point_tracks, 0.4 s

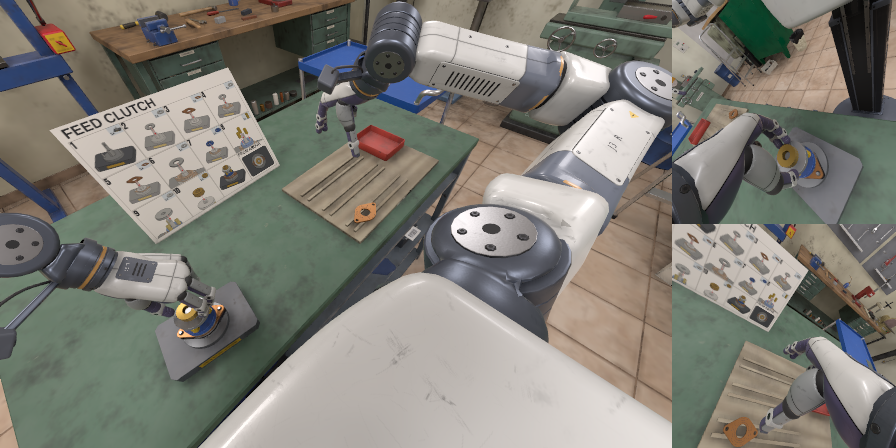R 4 -184 552, 0 62 78, -62 -62 49, 96, tips 15 -12 123, 23 106 124, 6 106 125, -10 40 66, -21 39 60. L -260 147 439, -1 62 78, -99 11 -9, 41, tips 15 -19 124, 24 -74 125, 7 -75 125, -10 -40 66, -21 -39 60. Base. Camera 549, 0 -62 -78
0: (337.0, 78.9, 0.458)
1: (354.2, 150.6, 0.523)
2: (321.0, 126.3, 0.580)
3: (0.015, -0.012, 0.123)
4: (0.023, 0.106, 0.124)
5: (0.006, 0.106, 0.125)
6: (-0.010, 0.040, 0.066)
7: (-0.021, 0.039, 0.060)
10: (143.8, 276.3, 0.346)
11: (165.7, 310.6, 0.437)
12: (202.4, 305.8, 0.442)
13: (0.015, -0.019, 0.124)
14: (0.024, -0.074, 0.125)
15: (0.007, -0.075, 0.125)
16: (-0.010, -0.040, 0.066)
17: (-0.021, -0.039, 0.060)
base: (0.000, 0.000, 0.000)

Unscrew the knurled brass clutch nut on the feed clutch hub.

0: (337.7, 78.8, 0.458)
1: (354.7, 150.5, 0.524)
2: (321.5, 126.2, 0.580)
5: (0.005, 0.106, 0.125)
10: (145.2, 275.4, 0.346)
11: (173.1, 303.5, 0.444)
12: (197.9, 311.9, 0.435)
13: (0.015, -0.021, 0.124)
14: (0.024, -0.066, 0.125)
15: (0.007, -0.068, 0.125)
16: (-0.010, -0.041, 0.066)
